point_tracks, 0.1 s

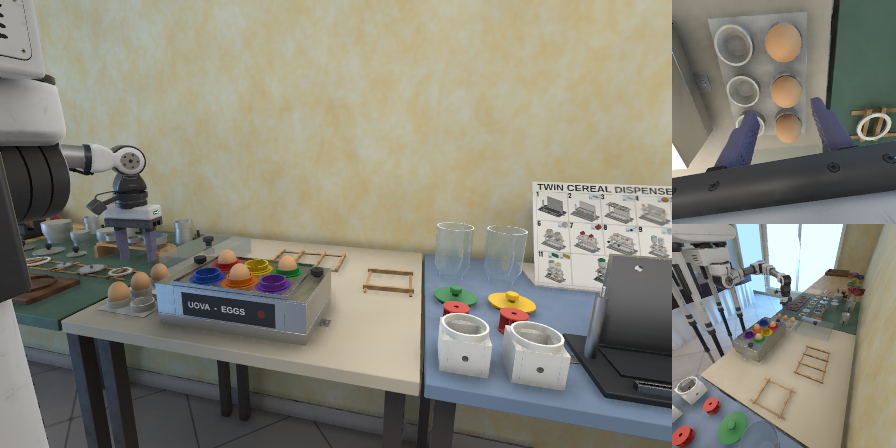R -471 75 816, -2 97 24, -100 -4 9, 57. Base. Camera 370, 1 -97 -23
0: (131.1, 204.8, 0.788)
1: (152.5, 255.1, 0.813)
2: (122.1, 253.5, 0.820)
base: (0.000, 0.000, 0.000)

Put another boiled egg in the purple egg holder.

0: (130.7, 209.9, 0.791)
1: (151.8, 259.9, 0.816)
2: (121.8, 258.1, 0.823)
